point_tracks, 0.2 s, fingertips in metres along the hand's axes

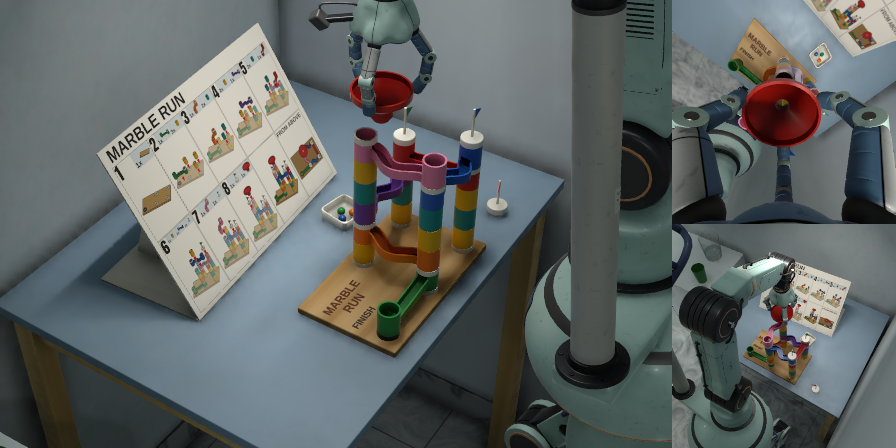R 66 -194 1557, 0 76 65, 38 -60 71, 84, tips 0 -53 147, 42 24 147, -41 23 146. Base. Camera 1202, -1 -76 -65
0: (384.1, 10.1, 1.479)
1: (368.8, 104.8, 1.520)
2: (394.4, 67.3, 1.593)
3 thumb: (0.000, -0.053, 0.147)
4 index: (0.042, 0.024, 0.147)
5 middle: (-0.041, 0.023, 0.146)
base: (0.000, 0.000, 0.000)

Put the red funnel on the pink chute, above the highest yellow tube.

0: (382.4, 10.8, 1.480)
1: (369.2, 102.6, 1.526)
2: (391.1, 70.4, 1.589)
3 thumb: (0.000, -0.044, 0.146)
4 index: (0.028, 0.016, 0.145)
5 middle: (-0.028, 0.017, 0.144)
